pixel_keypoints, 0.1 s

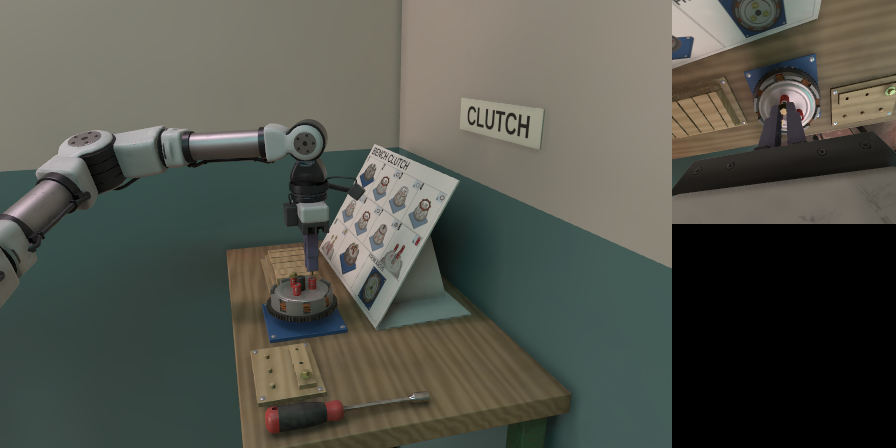R -45 71 917, 2 95 31, 23 30 -93, 9. Base. Camera 464, -2 -95 -31

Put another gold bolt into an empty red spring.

R473464501473556497476562506 B500500500
